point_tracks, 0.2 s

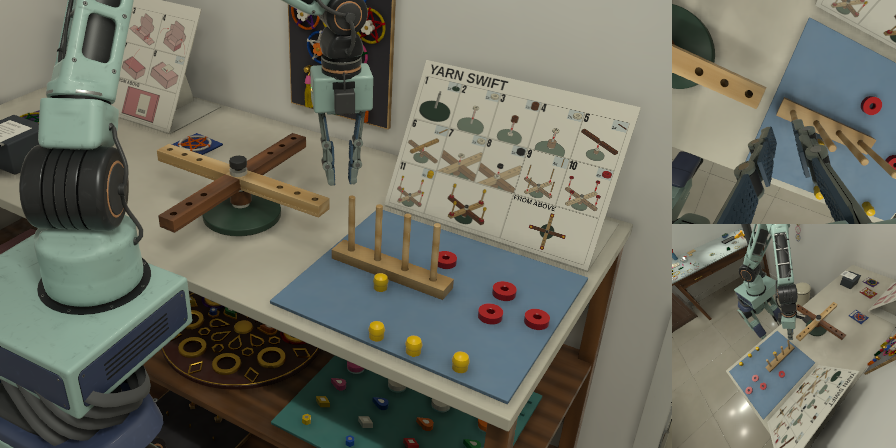R 10 -91 1356, 1 84 53, 99 -7 9, 24. Base. Camera 1610, 0 -84 -54
0: (340.5, 105.4, 1.291)
1: (327.9, 170.8, 1.353)
2: (353.4, 169.2, 1.358)
base: (0.000, 0.000, 0.000)

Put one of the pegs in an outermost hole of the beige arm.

0: (350.6, 111.6, 1.283)
1: (337.9, 177.2, 1.345)
2: (363.5, 175.2, 1.350)
